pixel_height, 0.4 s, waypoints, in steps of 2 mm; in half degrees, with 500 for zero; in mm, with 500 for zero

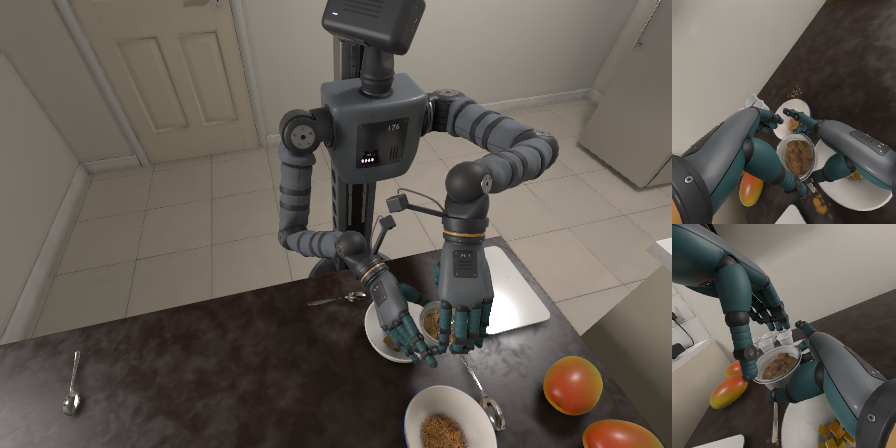R 178 575 288, 87 41 -29, -21 -23 -95, 90, tips 14 11 127, 26 143 97, 3 89 127, -14 82 125, -29 104 102. L 172 516 281, 5 100 0, 10 -1 99, 96, tips 15 12 123, 21 -106 124, 4 -106 125, -12 -107 122, -28 -104 102. Camera 1464, -1 73 69, 100 1 0

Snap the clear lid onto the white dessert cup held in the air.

R437324444500500500485t499513499i500500500m500493499r501495500l500500500 Lt500500500i500500500m500500500r500500500l500500501
